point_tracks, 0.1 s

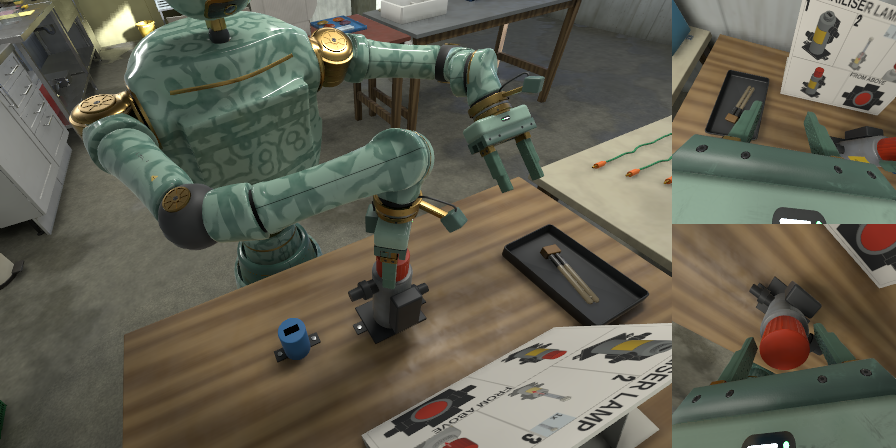R 100 65 587, 8 71 70, -28 69 -67, 80. L 329 -80 601, 38 92 -6, -90 35 -24, 60. Base. Camera 637, -8 -71 -70
0: (395.5, 208.9, 0.504)
1: (396.8, 239.4, 0.621)
2: (387.5, 283.3, 0.554)
10: (492.4, 116.8, 0.609)
11: (502.3, 185.1, 0.592)
12: (536.8, 170.7, 0.611)
base: (0.000, 0.000, 0.000)

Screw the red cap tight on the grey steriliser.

0: (395.5, 207.5, 0.502)
1: (398.9, 232.7, 0.629)
2: (384.7, 289.6, 0.543)
10: (492.4, 116.8, 0.609)
11: (502.2, 185.1, 0.592)
12: (536.8, 170.7, 0.611)
